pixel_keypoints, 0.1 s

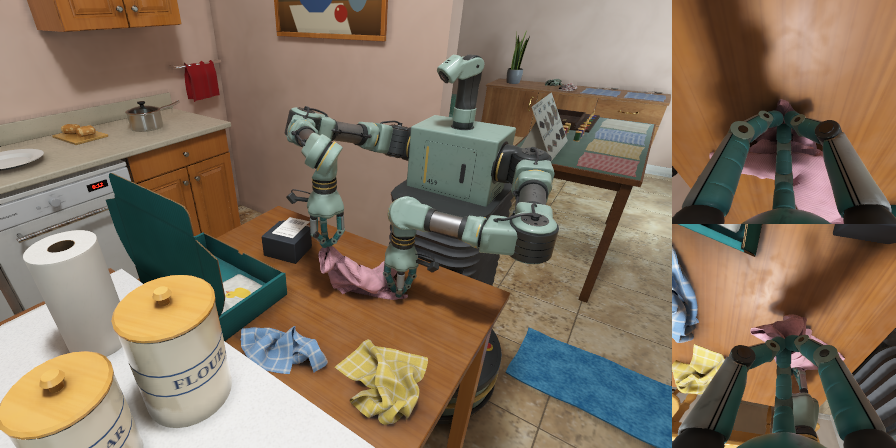R -25 46 1030, 2 87 50, 74 -35 58, 0, tips 0 -6 148, 8 4 148, -5 3 145. L 172 180 1074, 1 87 49, -14 49 -86, 3, tips 0 9 149, 8 -5 149, -9 -5 149. Base. Camera 710, -1 -87 -50

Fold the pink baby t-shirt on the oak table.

R488463500480532487498517512t500532476i462478461m532482470 L564543500561599504561594497t500483491i480512487m519511487 B500500500
